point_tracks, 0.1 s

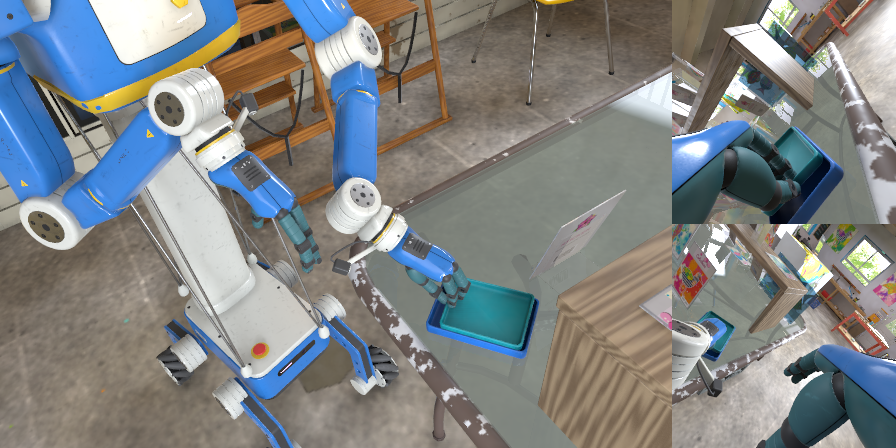R -73 21 763, 15 70 70, 70 43 -58, 96, tips 15 -12 123, 21 106 124, 4 106 125. L 184 122 909, 44 67 59, -75 -8 65, 0, tips 16 -39 124, 20 -54 126, 5 -53 126. Base. Camera 782, -15 -70 -70
0: (261.9, 171.9, 0.680)
1: (256.8, 220.5, 0.797)
2: (310.7, 257.7, 0.730)
3: (0.015, -0.012, 0.123)
4: (0.021, 0.106, 0.124)
5: (0.004, 0.106, 0.125)
10: (421.3, 250.2, 0.838)
11: (441.4, 296.1, 0.915)
12: (452.2, 298.1, 0.902)
13: (0.016, -0.039, 0.124)
14: (0.020, -0.054, 0.126)
15: (0.005, -0.053, 0.126)
base: (0.000, 0.000, 0.000)

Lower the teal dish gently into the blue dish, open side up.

0: (262.0, 171.6, 0.680)
1: (256.9, 220.4, 0.797)
2: (310.8, 257.5, 0.730)
10: (424.1, 247.3, 0.843)
11: (441.5, 297.4, 0.916)
12: (452.3, 299.3, 0.904)
13: (0.017, -0.055, 0.118)
14: (0.020, -0.042, 0.121)
15: (0.005, -0.046, 0.122)
